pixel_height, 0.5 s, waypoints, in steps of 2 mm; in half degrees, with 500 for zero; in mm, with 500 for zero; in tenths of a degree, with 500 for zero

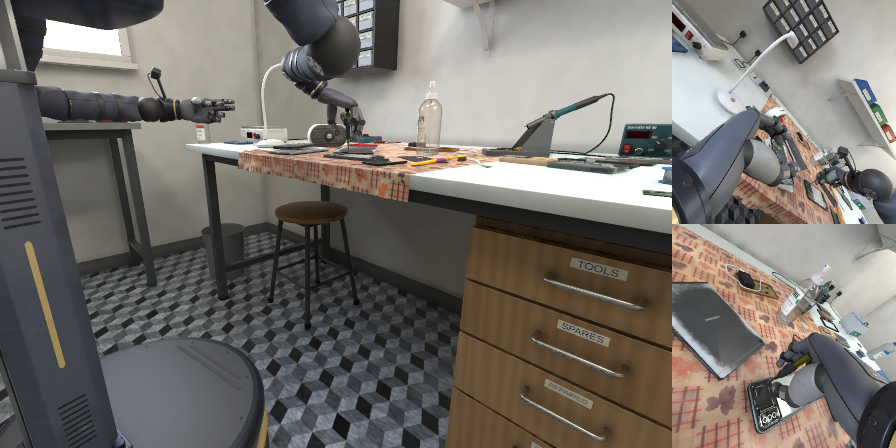R 31 40 976, 17 98 6, 97 -18 14, 23, tips 15 28 124, 23 66 126, 7 66 126, -10 41 66, -22 39 59. L -338 -49 1104, 95 0 -33, -33 0 -95, 35, tips 15 -22 124, 24 -72 125, 6 -72 125, -10 -40 66, -22 -39 59. Base. Camera 856, 0 29 96, 100 0 0

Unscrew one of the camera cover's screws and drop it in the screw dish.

R346139403499500501482t500509501i500490500m500490500r500500500l501500500 L225104452500500500499t500500500i500500500m500500500r500500500l500500499 B500500500
